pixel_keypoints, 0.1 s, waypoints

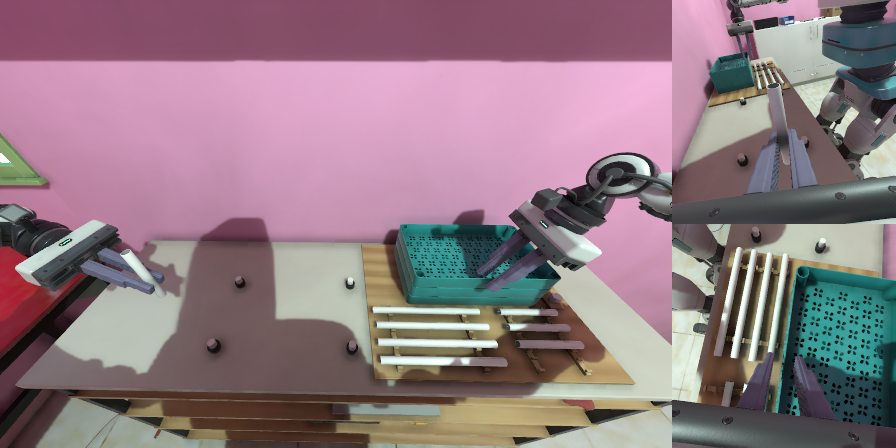R 332 117 485, -34 72 60, 2 -64 77, 30. L -361 114 439, 89 43 13, -19 62 -76, 13. Base. Head 0 40. Camera 517, 0 -77 -64

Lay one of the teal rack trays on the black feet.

R696531522654600519643571518 L253548501312592512320579489 B500500500
